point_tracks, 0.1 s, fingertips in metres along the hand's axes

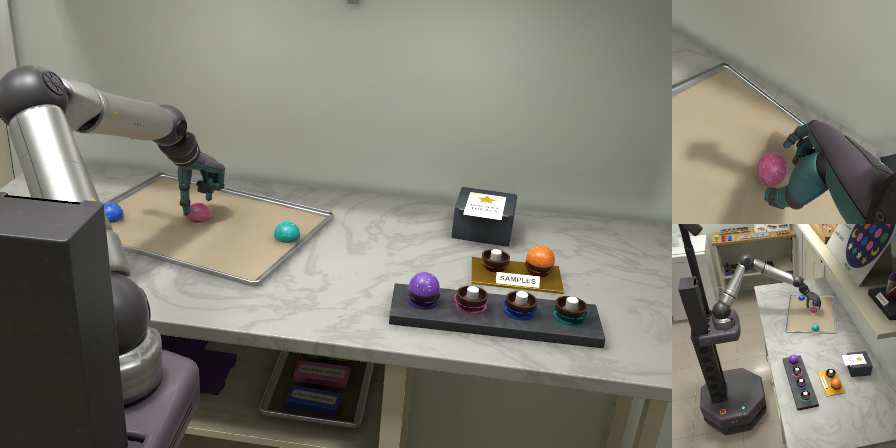R -291 -47 1687, -4 89 45, 44 -38 81, 43, tips 15 7 125, 15 87 125, 6 43 74, -10 40 66, -22 39 60. Base. Camera 763, 4 -89 -45
0: (195.0, 147.3, 1.634)
1: (188.3, 206.1, 1.662)
2: (205.6, 195.2, 1.713)
3 thumb: (0.015, 0.007, 0.125)
4 index: (0.015, 0.087, 0.125)
5 middle: (0.006, 0.043, 0.074)
6 ring: (-0.010, 0.040, 0.066)
7 little: (-0.022, 0.039, 0.060)
base: (0.000, 0.000, 0.000)

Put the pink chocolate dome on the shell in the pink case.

0: (195.3, 155.9, 1.642)
1: (188.5, 214.3, 1.670)
2: (206.0, 203.2, 1.721)
4 index: (0.016, 0.087, 0.125)
7 little: (-0.021, 0.039, 0.059)
